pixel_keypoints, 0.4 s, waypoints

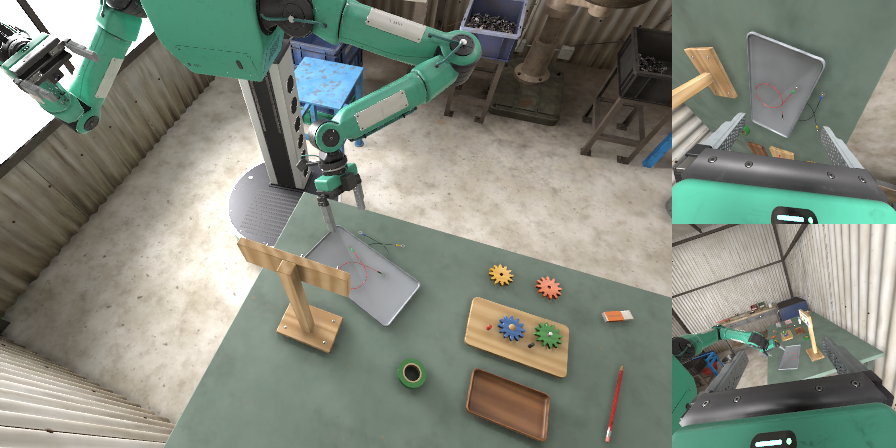R -534 -300 738, 88 41 -24, -47 81 -36, 110. L 28 -21 927, 25 87 43, 62 -48 62, 110. Camera 891, -5 -54 -84

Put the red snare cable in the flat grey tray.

R196250500 L496411492524461493492497493
